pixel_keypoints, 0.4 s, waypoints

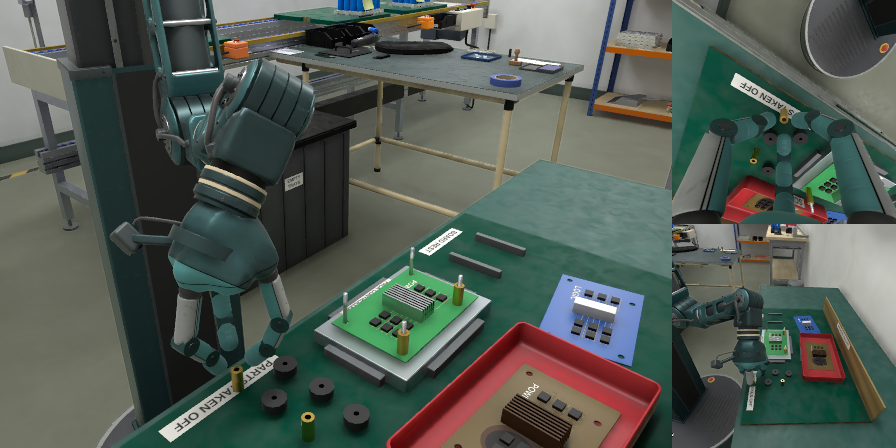R -102 125 556, 0 89 46, 61 -36 71, 23, tips 0 -20 152, 17 10 152, -17 10 152. Base. Camera 428, 0 -89 -46

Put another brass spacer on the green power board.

R390562520386729520413698514t500500500i499500500m500500500 B500500500
